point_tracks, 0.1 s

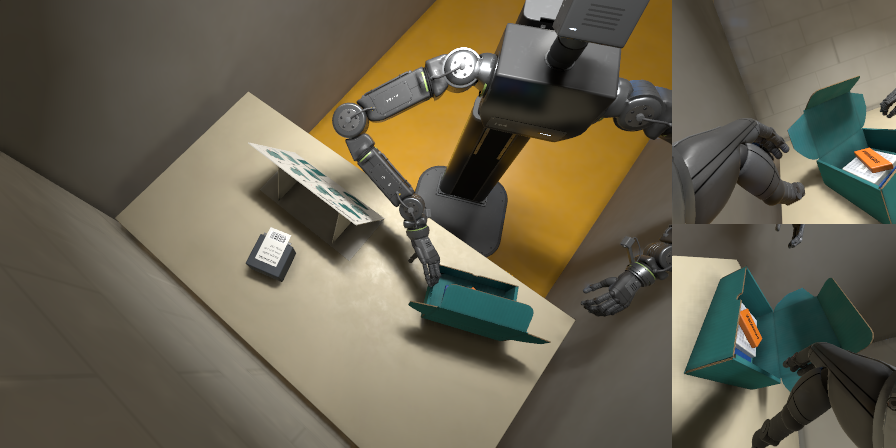R 258 138 1154, -14 76 63, 62 57 -55, 81, tips 13 -9 103, 18 85 106, 3 88 105, -10 89 102, -24 88 86. L 661 192 1025, -59 40 70, 49 -52 70, 41, tips 13 -13 105, 18 -67 105, 4 -67 105, -10 -68 102, -23 -70 92. Base. Camera 1264, -6 -35 -94
0: (434.2, 239.8, 1.078)
1: (409.7, 259.1, 1.182)
2: (434.8, 280.6, 1.127)
3: (0.013, -0.009, 0.103)
4: (0.018, 0.085, 0.106)
5: (0.003, 0.088, 0.105)
6: (-0.010, 0.089, 0.102)
7: (-0.024, 0.088, 0.086)
10: (638.1, 282.9, 0.940)
11: (586.7, 288.7, 1.046)
12: (585.8, 303.7, 1.004)
13: (0.013, -0.013, 0.105)
14: (0.018, -0.067, 0.105)
15: (0.004, -0.067, 0.105)
16: (-0.010, -0.068, 0.102)
17: (-0.023, -0.070, 0.092)
base: (0.000, 0.000, 0.000)

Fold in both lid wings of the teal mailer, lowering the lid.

0: (424.6, 240.0, 1.075)
1: (406.7, 259.1, 1.185)
2: (427.8, 281.5, 1.118)
3: (0.013, -0.009, 0.104)
4: (0.018, 0.087, 0.105)
6: (-0.010, 0.087, 0.102)
7: (-0.024, 0.087, 0.087)
10: (637.3, 290.9, 0.941)
11: (582.8, 294.5, 1.042)
12: (585.6, 312.9, 0.996)
13: (0.013, -0.011, 0.105)
16: (-0.010, -0.069, 0.102)
17: (-0.024, -0.069, 0.092)
